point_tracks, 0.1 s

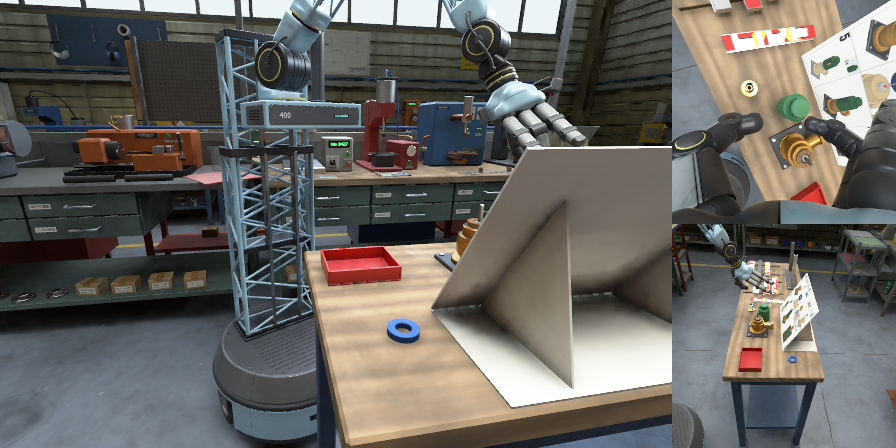R 416 -124 682, 35 94 -7, -25 2 -97, 51, tips 0 -38 160, 30 123 159, 0 36 162, -30 123 159. Camera 287, 0 -96 -29
0: (513.2, 110.7, 0.691)
1: (529.9, 165.9, 0.717)
2: (541.5, 160.5, 0.648)
3: (0.000, -0.038, 0.160)
4: (0.030, 0.123, 0.159)
5: (0.000, 0.036, 0.162)
6: (-0.030, 0.123, 0.159)

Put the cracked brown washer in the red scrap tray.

0: (494.8, 113.6, 0.684)
1: (520.4, 166.4, 0.701)
2: (525.5, 162.0, 0.635)
4: (0.030, 0.125, 0.156)
6: (-0.030, 0.125, 0.156)
